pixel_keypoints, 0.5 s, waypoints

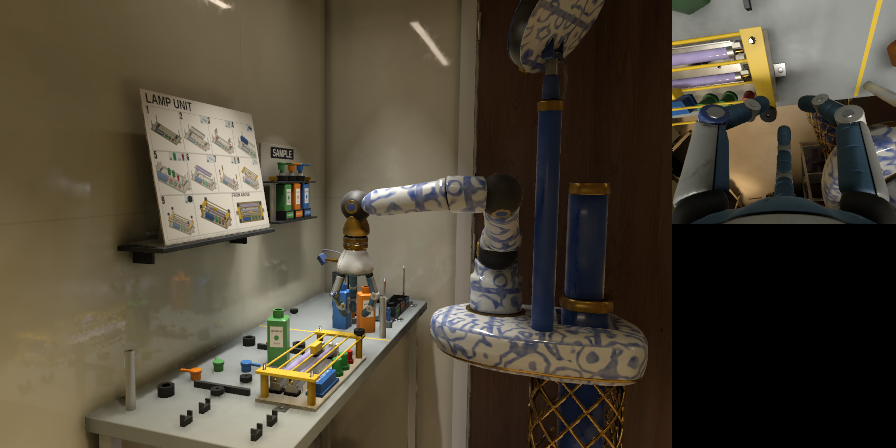R 44 207 1283, -2 99 11, 84 -5 54, 39, tips 0 -28 146, 24 13 147, -24 14 147. Base. Camera 430, 0 -100 -8

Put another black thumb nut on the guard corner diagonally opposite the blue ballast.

R504536578495606580502593599t500500500i500500500m500500500
